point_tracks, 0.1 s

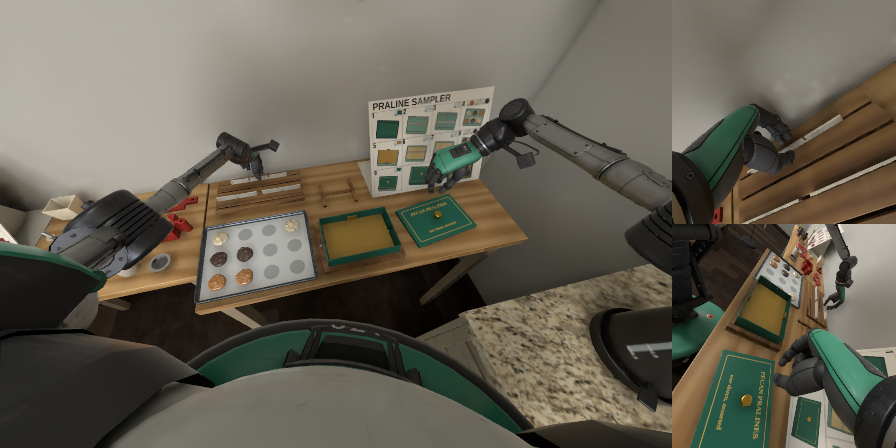R 280 -95 619, 1 56 83, -100 4 -2, 4, tips 15 34 125, 16 61 126, 6 44 74, -10 40 66, -21 39 59. L -279 -179 810, 0 57 82, 22 80 -55, 15, tips 15 -32 124, 24 -62 126, 7 -62 125, -10 -40 66, -21 -39 60. Base. Head 8 56. Camera 610, 0 -56 -83
0: (455.3, 153.1, 0.520)
1: (440.7, 188.6, 0.619)
2: (432.1, 188.9, 0.619)
3: (0.015, 0.034, 0.125)
4: (0.016, 0.061, 0.126)
5: (0.006, 0.044, 0.074)
6: (-0.010, 0.040, 0.066)
7: (-0.021, 0.039, 0.059)
10: (247.3, 145.0, 0.711)
11: (258.1, 176.7, 0.800)
12: (257.8, 170.1, 0.819)
13: (0.015, -0.032, 0.124)
14: (0.024, -0.062, 0.126)
15: (0.007, -0.062, 0.125)
16: (-0.010, -0.040, 0.066)
17: (-0.021, -0.039, 0.060)
base: (0.000, 0.000, 0.000)
head: (0.139, 0.971)

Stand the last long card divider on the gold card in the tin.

0: (455.4, 153.1, 0.520)
1: (440.8, 188.6, 0.619)
2: (432.1, 189.0, 0.619)
5: (0.006, 0.043, 0.074)
10: (248.0, 147.1, 0.717)
11: (258.6, 178.3, 0.807)
12: (258.3, 171.7, 0.826)
13: (0.015, -0.031, 0.124)
15: (0.007, -0.063, 0.125)
